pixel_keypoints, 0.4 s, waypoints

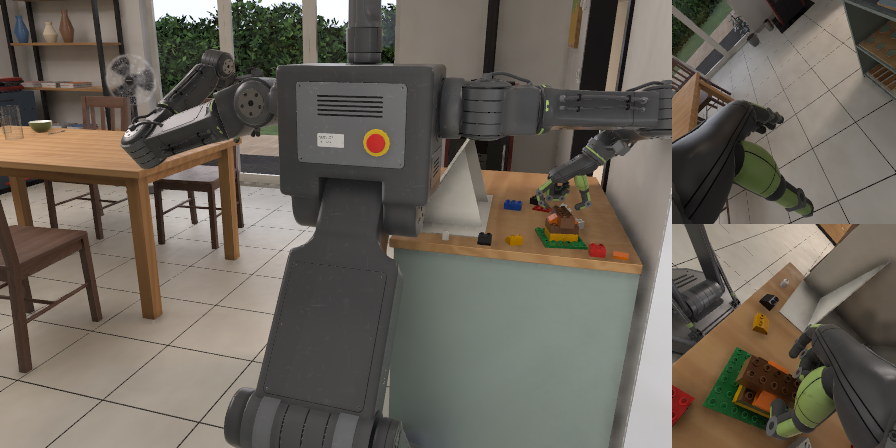R 547 -33 1319, 0 95 30, -98 -6 20, 36, tips 14 13 109, 15 84 110, 6 43 74, -10 40 66, -21 40 59. L -250 -248 1531, 0 95 31, -32 29 -90, 96, tips 15 12 123, 21 -106 124, 4 -106 125, -13 -107 122, -28 -104 102. Base. Camera 1265, 0 -95 -31

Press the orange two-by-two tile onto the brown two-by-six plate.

R728403475733479474711475481t502505498i501492498m500500500r500500500l500500500 L408301499400371499420362499 B500500500
